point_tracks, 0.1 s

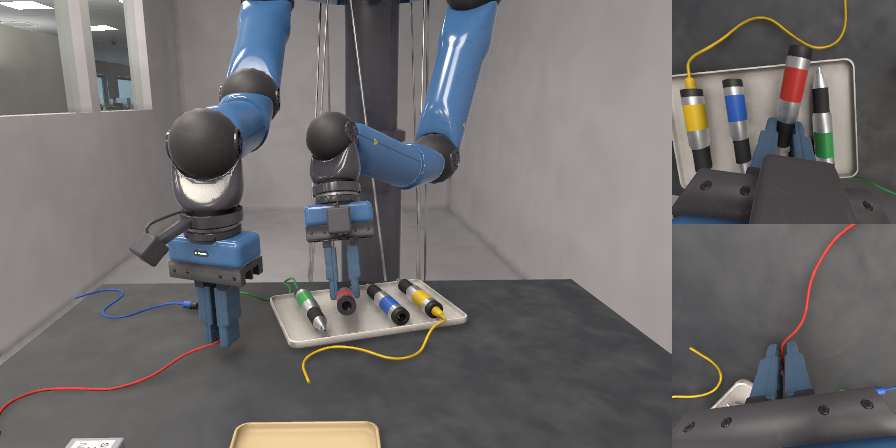R -136 129 598, 2 96 28, -93 -8 35, 10. L 12 94 714, 8 99 -10, -100 8 -1, 19. Camera 1158, -1 -97 -24
0: (212.4, 234.9, 0.565)
1: (232.0, 332.9, 0.593)
2: (210.4, 328.9, 0.604)
10: (336.7, 205.9, 0.726)
11: (329.9, 290.5, 0.714)
12: (357.1, 288.2, 0.714)

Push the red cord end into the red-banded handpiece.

0: (247.0, 225.9, 0.563)
1: (264.3, 320.1, 0.602)
2: (249.8, 317.3, 0.609)
10: (337.7, 207.9, 0.719)
11: (340.7, 291.6, 0.684)
12: (355.0, 289.3, 0.680)
